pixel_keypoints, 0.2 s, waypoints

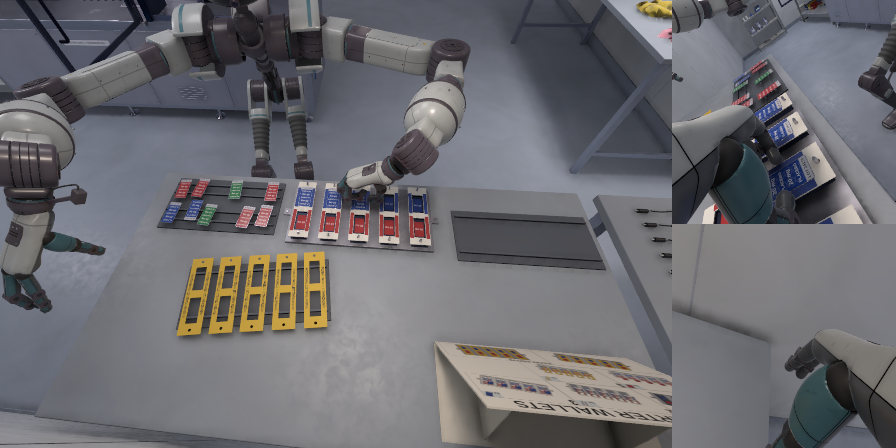R -578 113 673, 3 56 83, -44 75 -50, 119, tips 21 -14 152, 30 130 154, 6 130 155. L 74 -71 936, -1 57 82, 100 8 -5, 22, tips 24 -29 133, 25 -88 135, 9 -54 93. Base. Camera 761, -3 -57 -82

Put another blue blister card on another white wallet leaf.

R188535500t500500500i500500500m500500500 L520412472523456476512455475t501497499i500503499m500500499 B500500500
